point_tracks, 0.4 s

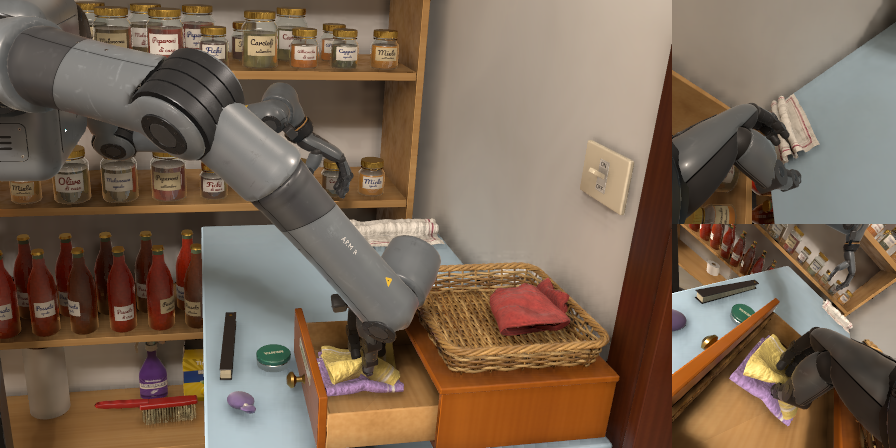R 43 201 1071, -3 93 37, -23 -36 90, 21, tips 17 28 124, 25 66 124, 6 66 124, -14 66 121. L -22 -73 1588, -4 93 35, -96 6 -28, 51, tips 17 -13 123, 27 -81 125, 6 -81 125, -16 -81 121. Base. Camera 630, 4 -93 -36
0: (368.1, 285.4, 1.027)
1: (367.8, 365.0, 1.052)
2: (360.3, 350.2, 1.090)
3: (0.017, 0.028, 0.124)
4: (0.025, 0.066, 0.124)
5: (0.006, 0.066, 0.124)
6: (-0.014, 0.066, 0.121)
10: (327.2, 137.0, 1.546)
11: (309.7, 190.7, 1.578)
12: (340.5, 189.1, 1.598)
13: (0.017, -0.013, 0.123)
14: (0.027, -0.081, 0.125)
15: (0.006, -0.081, 0.125)
16: (-0.016, -0.081, 0.121)
base: (0.000, 0.000, 0.000)

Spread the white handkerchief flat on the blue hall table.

0: (368.5, 286.9, 1.025)
1: (370.1, 369.8, 1.041)
2: (360.0, 350.4, 1.092)
3: (0.017, 0.021, 0.124)
4: (0.026, 0.071, 0.124)
5: (0.006, 0.071, 0.124)
6: (-0.015, 0.072, 0.121)
10: (327.2, 136.9, 1.546)
11: (308.7, 190.7, 1.578)
12: (341.4, 189.0, 1.599)
13: (0.017, -0.011, 0.123)
14: (0.027, -0.083, 0.125)
15: (0.006, -0.083, 0.125)
16: (-0.016, -0.083, 0.121)
